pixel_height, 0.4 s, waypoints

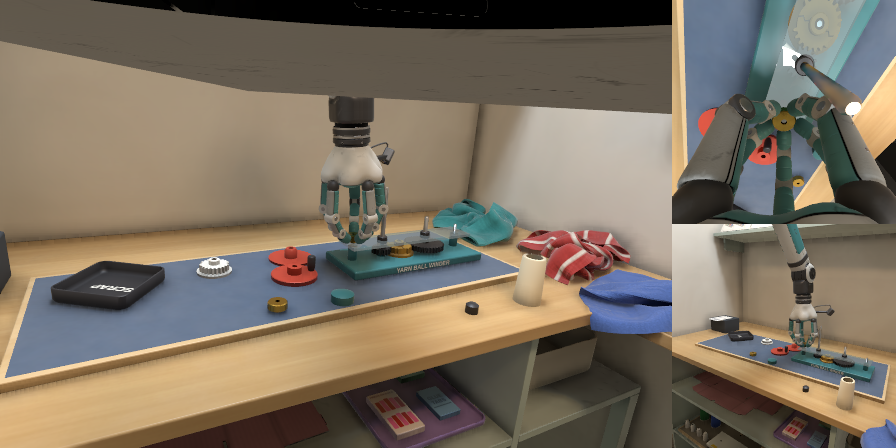R 40 211 693, 8 100 4, -11 5 -99, 21, tips 0 -20 147, 19 -6 147, 12 15 146, -10 14 145, -18 -6 146. Camera 289, 1 27 96, 100 -5 0

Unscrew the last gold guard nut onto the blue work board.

R350226089505557502505t500497500i503499500m501503500r498503500l497499500
